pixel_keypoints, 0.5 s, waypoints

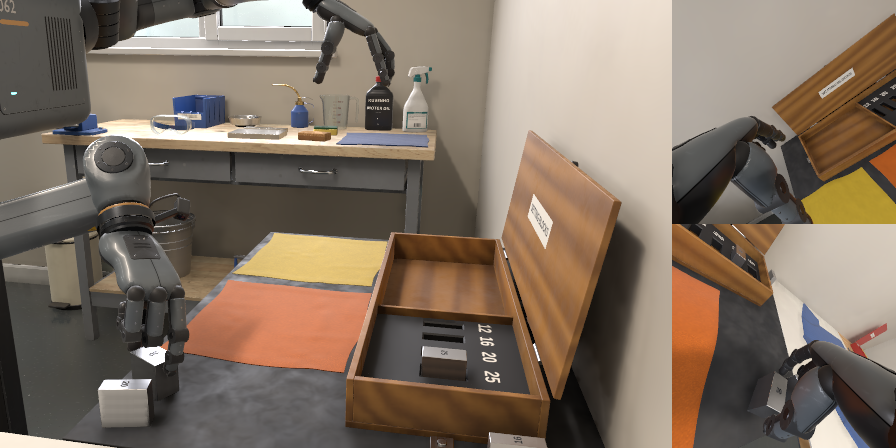R -215 145 666, -14 98 12, 64 18 -75, 40, tips 17 8 124, 27 84 125, 6 43 75, -13 41 67. L 29 -258 1018, -2 96 27, -99 -5 10, 96, tips 17 13 122, 29 -106 123, 6 -107 125, -18 -107 121. Base. Camera 368, 1 -96 -27

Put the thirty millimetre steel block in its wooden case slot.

R324549505304688502324714507t500504500i499494500m500500500r500500500 L517171500 B500500500
